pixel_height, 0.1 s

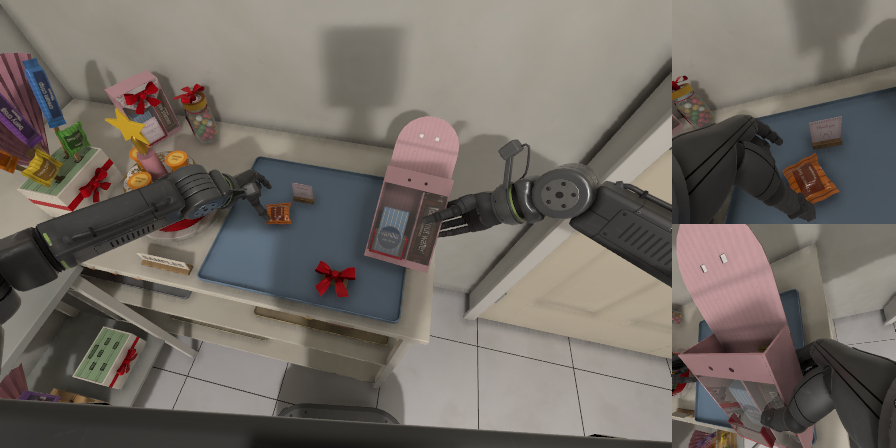R 160 467 324, -93 33 -15, 18 78 60, 42, tips 13 11 105, 18 66 105, 3 66 105, -10 66 102, -23 61 91. L -151 565 440, 42 91 3, 7 0 -100, 52, tips 13 5 105, 12 -83 105, 5 -37 62, -8 -33 56, -18 -33 50. Base. Head 3 56. Camera 629, 0 83 56, 100 0 0

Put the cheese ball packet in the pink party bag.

R427217163500500500485t501531492i500482496m501490498r500495499l501500500 L267202057500500500499t500500500i500501500m500500500r500500500l500500500 B500500500
